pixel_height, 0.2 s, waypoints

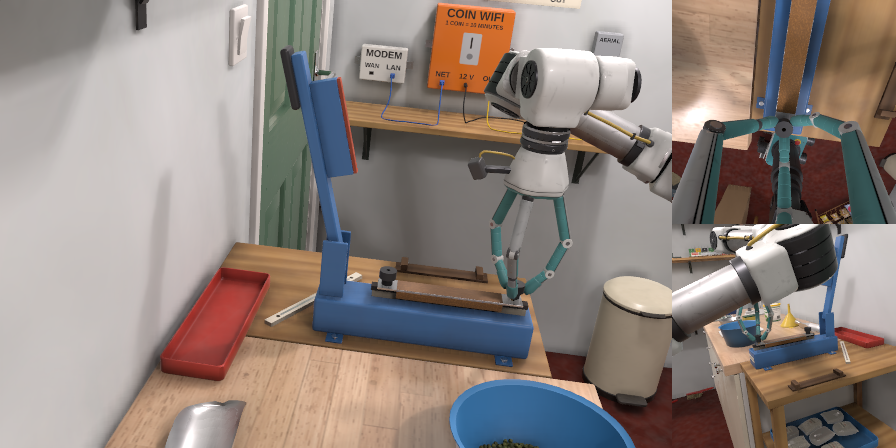R 289 447 888, 0 100 0, 48 0 88, 19, tips 0 -15 199, 14 8 199, -13 8 199. Camera 545, 3 39 92, 100 -8 0

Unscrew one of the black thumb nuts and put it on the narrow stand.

R517271119500457500485t500507498i491496497m509494496
